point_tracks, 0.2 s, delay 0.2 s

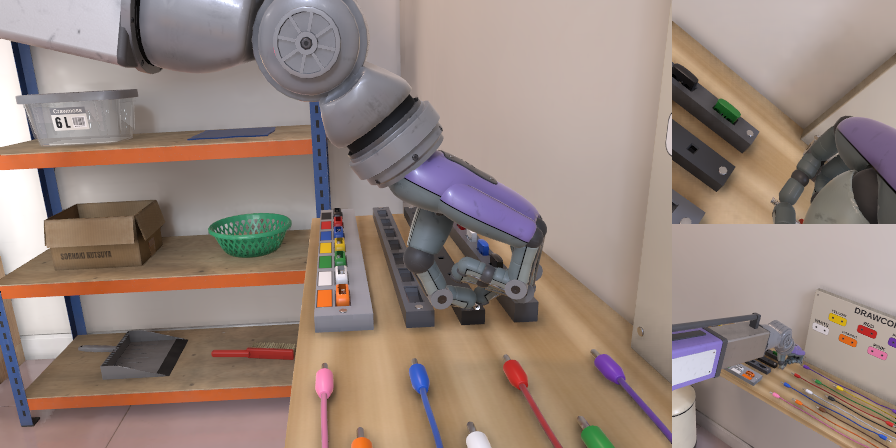R 107 68 398, 5 96 28, 100 -5 0, 0, tips 17 40 104, 20 53 102, 7 34 79, -8 30 71, -17 31 64. Base. Camera 212, -5 -96 -28
0: (481.4, 155.9, 0.363)
1: (462.9, 314.0, 0.398)
2: (489.3, 312.8, 0.398)
3: (0.017, 0.040, 0.104)
4: (0.020, 0.053, 0.102)
5: (0.007, 0.034, 0.079)
6: (-0.008, 0.030, 0.071)
7: (-0.017, 0.031, 0.064)
base: (0.000, 0.000, 0.000)

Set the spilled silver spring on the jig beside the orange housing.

0: (481.7, 148.0, 0.362)
1: (463.2, 307.4, 0.396)
2: (489.7, 306.1, 0.396)
3: (0.018, 0.042, 0.103)
4: (0.020, 0.051, 0.101)
6: (-0.008, 0.030, 0.070)
7: (-0.017, 0.031, 0.065)
